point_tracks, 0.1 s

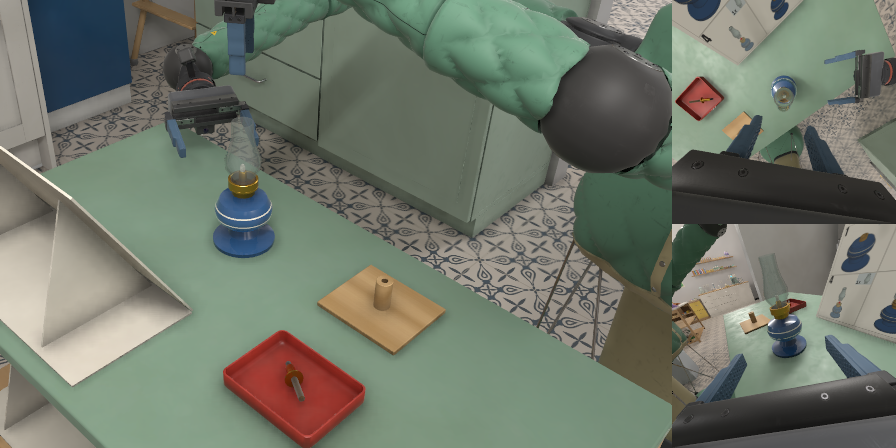R -193 -132 1287, 36 70 -62, -93 18 -33, 110. L -125 -228 1051, -6 80 60, 7 -59 80, 60. Camera 761, 6 -80 -59
0: (198.4, 97.4, 1.361)
1: (254.9, 136.1, 1.308)
2: (177.3, 147.6, 1.265)
10: (239.5, -38.5, 0.979)
11: (245.7, 39.3, 1.083)
12: (235.7, 64.4, 1.019)

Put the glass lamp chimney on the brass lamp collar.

done
